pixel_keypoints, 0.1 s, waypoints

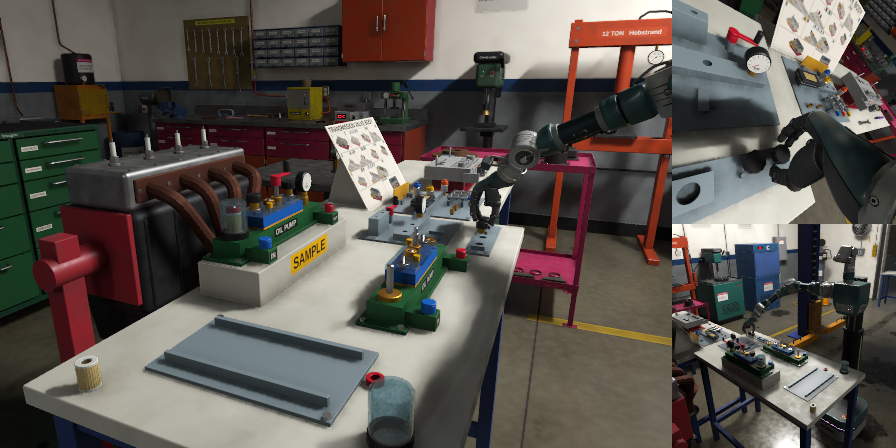R 399 -15 1302, 2 96 28, -43 -25 87, 39, tips 15 20 124, 23 73 126, 6 74 125, -10 40 66, -22 39 60. Base. Camera 392, -1 -96 -28

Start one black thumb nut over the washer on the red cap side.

R650424500653493503640487497t500505500i500494500m500496500l500500500 B500500500
